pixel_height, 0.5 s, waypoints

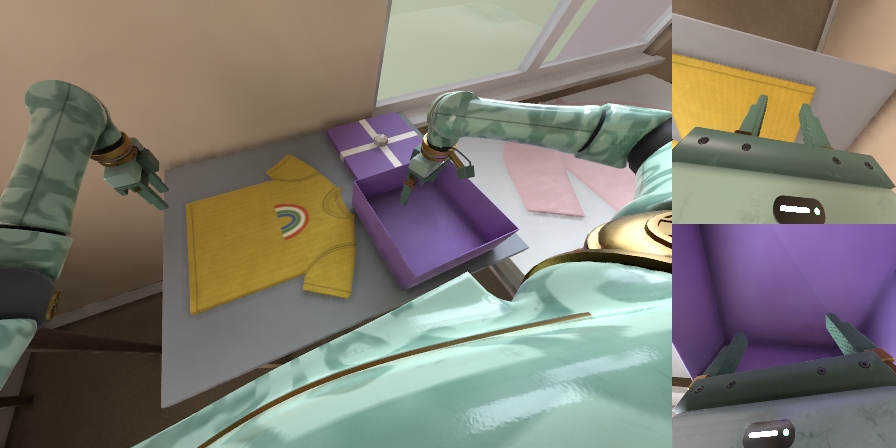R 221 458 399, 0 100 0, -75 1 -67, 110. L -412 413 336, 0 100 0, -37 0 93, 45. Base. Head -25 58. Camera 533, 0 85 53, 100 0 0

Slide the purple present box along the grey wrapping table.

R434194075499434500500 L160195120 B500500500
